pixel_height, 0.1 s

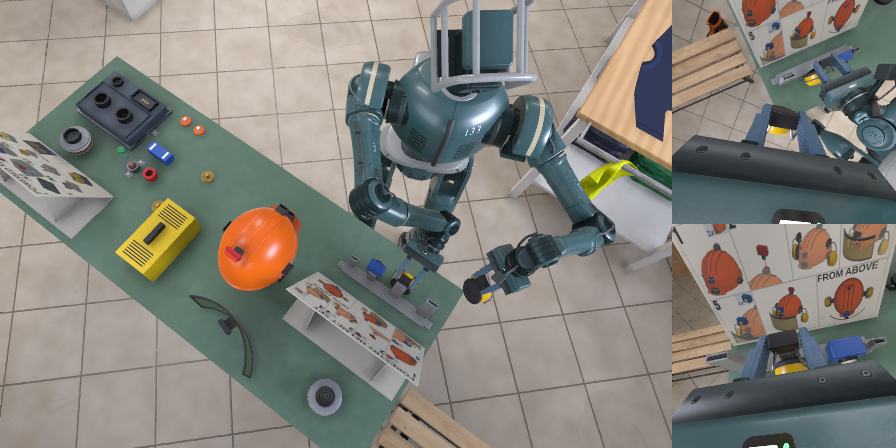R 275 1300 342, -50 57 -66, -81 -2 59, 42. L 442 1126 293, -33 94 -11, -32 0 95, 35. Base. Camera 1466, 5 93 37, 100 -5 0

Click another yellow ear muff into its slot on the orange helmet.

R404279166500500500464 L482281341500500500465
